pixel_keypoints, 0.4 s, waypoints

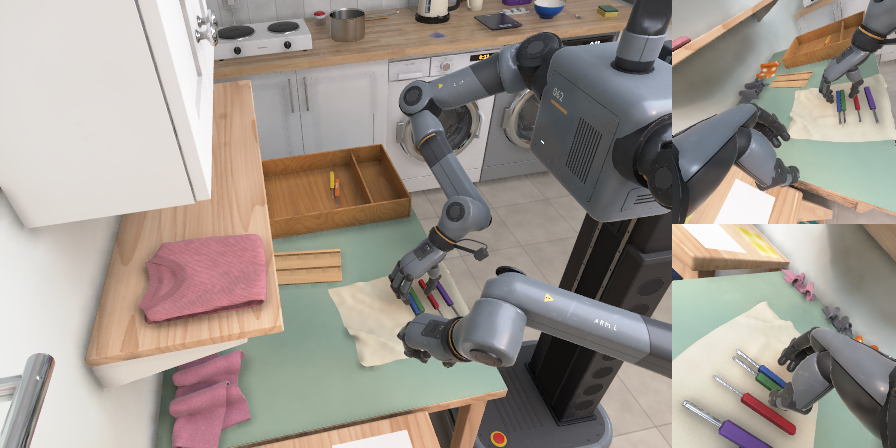R 188 162 1098, 4 77 64, -94 25 -24, 40, tips 17 19 123, 26 75 125, 6 75 125, -15 75 121. L 172 228 836, 16 66 73, 78 37 -51, 40, tips 17 -19 123, 26 -75 125, 6 -75 125, -13 -40 67. Base. Camera 1699, -5 -77 -64

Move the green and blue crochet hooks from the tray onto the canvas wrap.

R585546501594595502567607500t500493500i501506500m500506500r499506500 L594637500609701502581678499t500500500i500501500m500501500r500500500 B500500500
